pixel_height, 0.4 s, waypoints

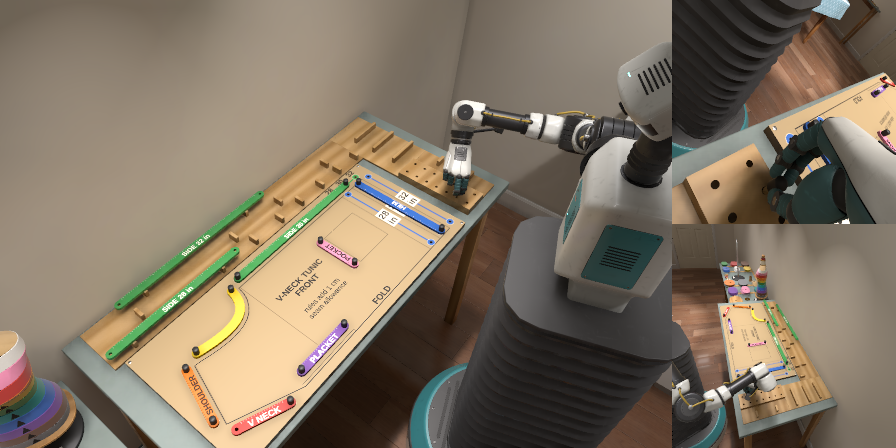R 368 1204 1213, 0 100 -3, -17 -3 -99, 8, tips 15 36 124, 23 59 125, 6 59 124, -9 40 58, -21 40 53. Base. Camera 1248, 0 75 66, 100 0 0

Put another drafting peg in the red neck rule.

R458184080500500500492t501508498i500496499m500496498r499501499l500500500
